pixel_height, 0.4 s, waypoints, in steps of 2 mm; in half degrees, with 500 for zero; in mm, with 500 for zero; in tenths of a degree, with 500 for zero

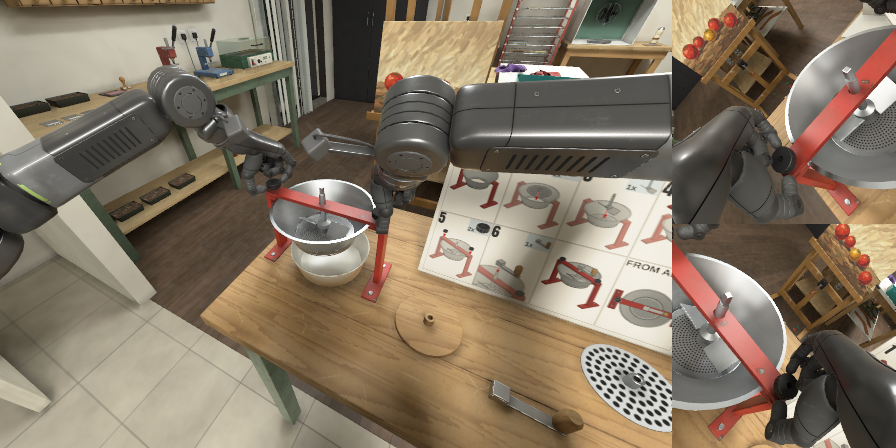R 71 290 352, 0 100 -1, 12 0 99, 20, tips 16 22 106, 17 71 108, 7 43 71, -9 40 63, -21 39 57. L -137 291 458, -1 100 0, -69 0 -73, 21, tips 17 -22 107, 17 -73 108, 7 -44 72, -10 -41 62, -21 -39 57. Base. Camera 1279, -1 65 76, 100 2 0

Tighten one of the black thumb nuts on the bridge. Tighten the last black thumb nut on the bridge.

R379218494500408501492t501508500i501495500m500501502r500501503l500500503 L272188494500408499492t500493500i500506500m500500502r500500503l500500503 B500500500
